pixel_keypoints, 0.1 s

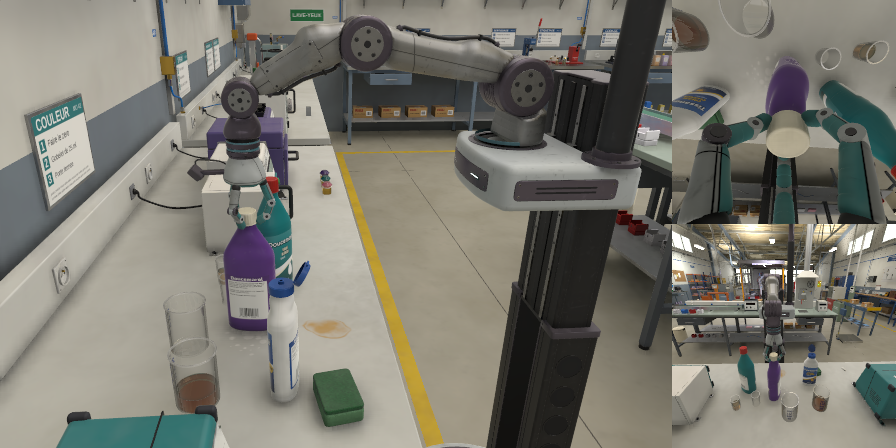R -168 -7 968, -2 92 39, 35 -36 87, 31, tips 0 -20 120, 23 13 121, -18 11 120. Camera 1504, 1 -92 -39

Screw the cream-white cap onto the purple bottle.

R407406502405502510416492495t500524488i466480478m530482479
